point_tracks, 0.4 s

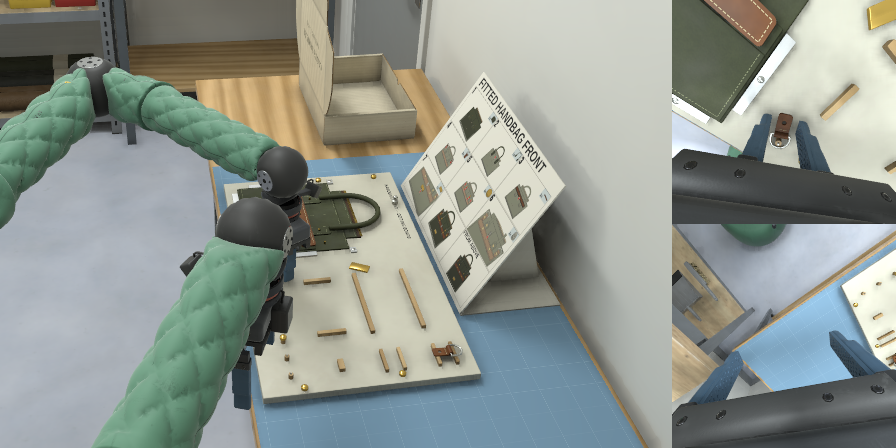R -104 182 1208, -4 81 58, 18 -56 81, 110. L -100 81 1719, -4 81 58, 61 48 -63, 32. Base. Camera 1101, 4 -81 -58
0: (253.6, 293.0, 1.138)
1: (240.6, 401.4, 1.155)
2: (266.4, 331.8, 1.260)
10: (280.9, 213.6, 1.650)
11: (288.7, 274.8, 1.703)
12: (272.3, 260.2, 1.736)
base: (0.000, 0.000, 0.000)

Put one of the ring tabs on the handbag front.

0: (253.6, 293.0, 1.138)
1: (240.6, 401.4, 1.155)
2: (266.3, 331.9, 1.260)
10: (280.6, 215.2, 1.653)
11: (288.6, 276.3, 1.706)
12: (272.4, 261.7, 1.739)
